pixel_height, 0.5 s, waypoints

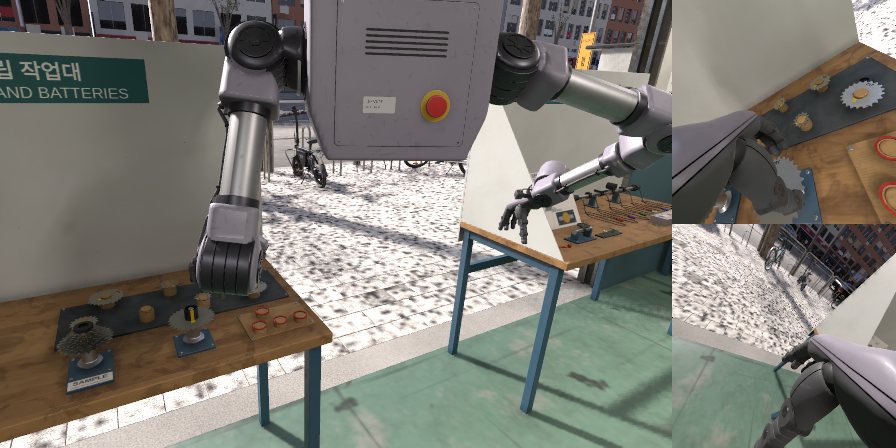R 553 419 1165, 0 100 0, -12 0 99, 96, tips 15 -12 123, 26 105 124, 5 106 125, -16 106 122, -40 102 103. L -311 532 968, -2 100 -2, 73 0 -68, 56, tips 15 -11 124, 24 -82 126, 5 -82 125, -11 -40 66, -27 -38 60. Base. Camera 666, 1 33 94, 100 -3 0

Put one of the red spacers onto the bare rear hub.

R513232247 L238282133503566499496t500498500i500501500m500502500r500500501l500500500 B500500500
